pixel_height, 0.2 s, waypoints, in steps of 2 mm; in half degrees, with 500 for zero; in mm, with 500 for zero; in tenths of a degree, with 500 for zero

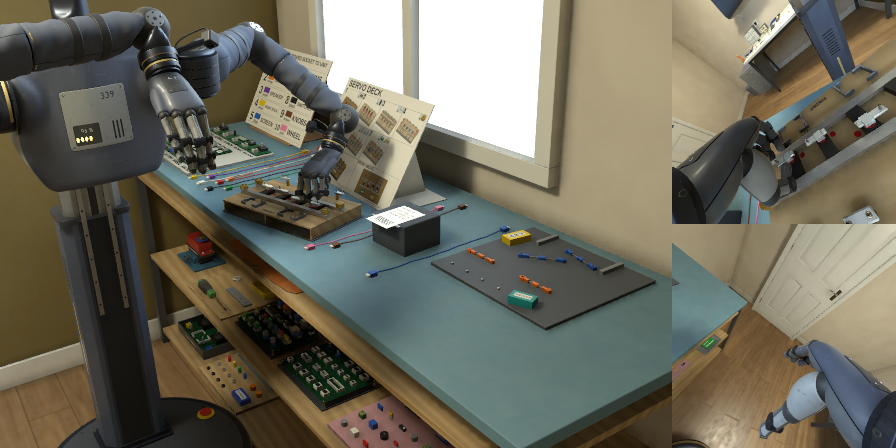R -254 376 1187, 0 100 0, 53 0 -85, 96, tips 15 -12 123, 21 106 124, 4 106 125, -13 107 122, -28 104 102. L -87 685 1726, -1 100 -10, 68 8 73, 9, tips 18 -30 106, 18 -64 108, 6 -43 74, -10 -39 63, -22 -39 58. Base. Camera 1544, -2 40 92, 100 5 0

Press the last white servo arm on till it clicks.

R194154584t500500500 L317201429509500499499t500500500i500500500m500500501r500500502l500500502 B500500500
